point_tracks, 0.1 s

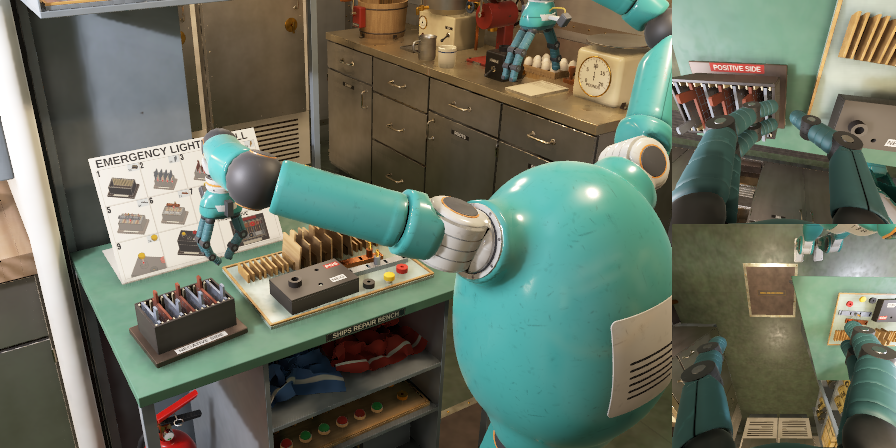R 439 -345 1546, 1 90 44, -84 25 -49, 126, tips 0 -75 146, 12 74 147, -12 74 147. L -238 63 1453, -5 91 40, 82 -19 54, 13, tips 0 15 145, 12 -15 147, -12 -15 147. Base. Camera 843, -1 -89 -45
0: (538.6, 12.2, 1.493)
1: (554.7, 63.1, 1.582)
2: (508.9, 72.6, 1.511)
3: (0.000, -0.075, 0.146)
4: (0.012, 0.074, 0.147)
5: (-0.012, 0.074, 0.147)
10: (220.1, 199.8, 1.405)
11: (228.1, 251.4, 1.462)
12: (213.8, 254.7, 1.445)
13: (0.000, 0.015, 0.145)
14: (0.012, -0.015, 0.147)
15: (-0.012, -0.015, 0.147)
base: (0.000, 0.000, 0.000)

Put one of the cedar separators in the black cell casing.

0: (538.6, 12.0, 1.493)
1: (554.7, 62.9, 1.582)
2: (508.9, 72.4, 1.510)
10: (240.7, 191.9, 1.439)
11: (248.3, 242.5, 1.496)
12: (234.7, 245.7, 1.479)
14: (0.012, -0.015, 0.146)
15: (-0.012, -0.014, 0.146)
